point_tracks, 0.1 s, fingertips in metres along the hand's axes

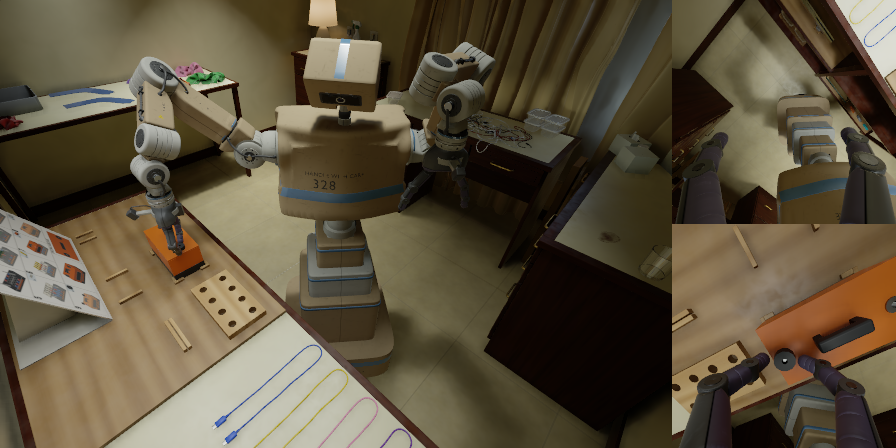R -437 58 915, -2 77 64, -26 -62 74, 32, tips 0 -25 146, 0 24 146. L 227 -47 761, -2 77 64, -100 4 -8, 126, tips 0 75 146, 0 -74 147. Base. Camera 1556, 2 -77 -64
0: (164.7, 209.5, 0.838)
1: (177.2, 250.2, 0.895)
2: (179.0, 237.7, 0.934)
3 thumb: (0.000, -0.025, 0.146)
4 index: (0.000, 0.024, 0.146)
10: (445.2, 156.0, 0.684)
11: (402.1, 203.7, 0.755)
12: (463.4, 201.5, 0.766)
13 thumb: (0.000, 0.075, 0.146)
14 index: (0.000, -0.074, 0.147)
base: (0.000, 0.000, 0.000)

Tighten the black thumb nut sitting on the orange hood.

0: (164.6, 209.5, 0.838)
1: (177.1, 250.0, 0.896)
2: (178.9, 237.8, 0.934)
3 thumb: (0.000, -0.022, 0.146)
4 index: (0.000, 0.022, 0.146)
10: (445.0, 155.9, 0.684)
11: (402.1, 203.7, 0.755)
12: (463.4, 201.4, 0.766)
